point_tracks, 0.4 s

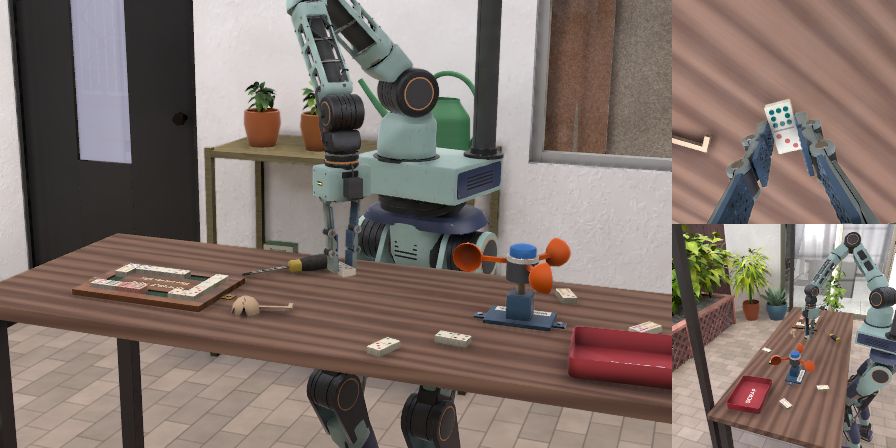R 11 66 1834, 0 97 25, 86 -13 50, 27. Base. Camera 590, 0 -97 -24
0: (340.9, 196.3, 1.804)
1: (330.5, 259.3, 1.822)
2: (351.3, 255.7, 1.845)
base: (0.000, 0.000, 0.000)

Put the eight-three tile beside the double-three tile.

0: (287.4, 196.4, 1.801)
1: (283.9, 258.6, 1.825)
2: (292.0, 256.6, 1.838)
